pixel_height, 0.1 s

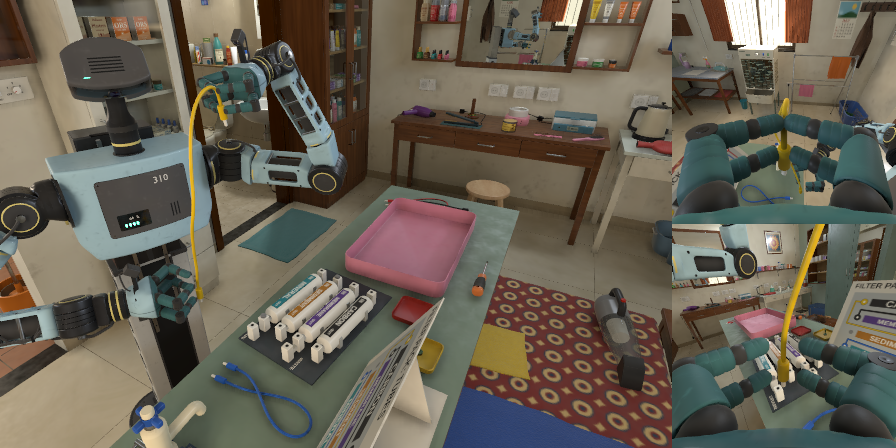R -300 516 660, 88 4 46, 46 12 -88, 25, tips 19 -20 110, 19 20 109, -19 20 109, -19 -20 109. L -216 148 704, -38 20 -90, -92 0 38, 0, tips 19 7 109, 19 -8 108, -19 -12 108, -19 12 108. Base. Camera 764, 0 49 87, 100 1 0

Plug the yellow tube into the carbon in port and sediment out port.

R201283248502501500499t500500500i500500500m500500500r500500500 L213102616t500495496i500507495m500509495r500492495 B500500500
